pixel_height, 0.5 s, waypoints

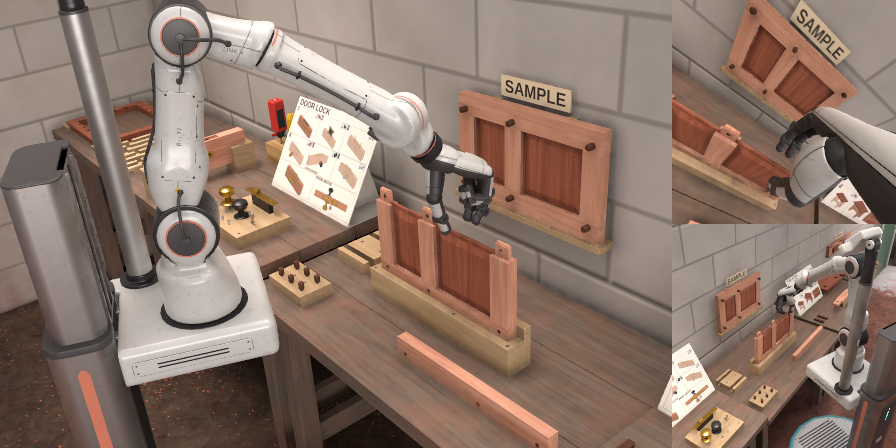R 178 732 1388, 4 100 -4, 84 -1 54, 47, tips 22 33 177, 34 101 178, 9 101 178, -14 58 87, -31 56 80. Base. Camera 1044, -5 46 89, 99 10 0

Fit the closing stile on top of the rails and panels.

R446231303485511494501t500499500m500500500r500500505l501500503 B500500500
